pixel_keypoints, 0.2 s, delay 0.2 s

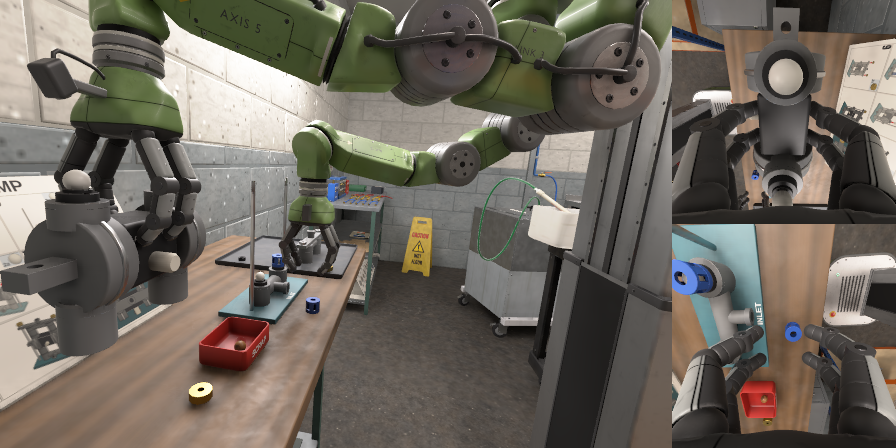R -57 87 725, -7 98 18, 98 10 -16, 44, tips 19 -30 146, 18 30 146, -18 30 147, -18 -30 146. L -211 2 347, -7 99 12, -98 -9 17, 47, tips 19 31 146, 18 -32 146, -18 -32 146, -18 31 146. Base. Camera 318, 6 -98 -18

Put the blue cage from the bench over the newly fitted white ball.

R482508512466586511492591512t500500500i500500500m500500500r500500500 L294318500272495495316501503t500465486i499550473m499550475r499450473 B500500500
